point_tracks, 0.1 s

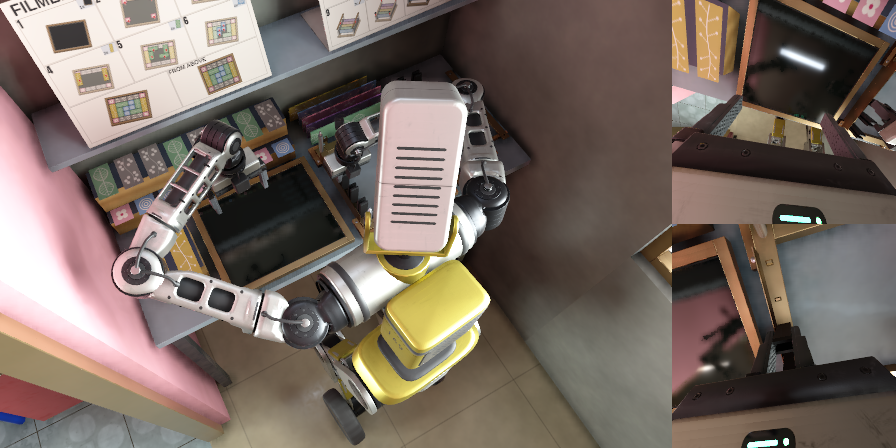R 21 -131 1368, -7 32 95, 88 -42 20, 21. L -216 -66 1159, 1 46 89, 83 -51 25, 110. Base. Camera 2049, -1 -46 -89
0: (346.8, 154.5, 1.255)
1: (336.0, 177.4, 1.364)
2: (349.5, 171.1, 1.372)
10: (229.6, 164.5, 1.053)
11: (264.5, 180.3, 1.175)
12: (214.8, 208.3, 1.143)
base: (0.000, 0.000, 0.000)

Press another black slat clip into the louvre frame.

0: (346.8, 154.1, 1.253)
1: (339.4, 175.4, 1.364)
2: (346.1, 172.3, 1.369)
10: (229.8, 164.3, 1.052)
11: (264.7, 180.1, 1.175)
12: (214.9, 208.2, 1.142)
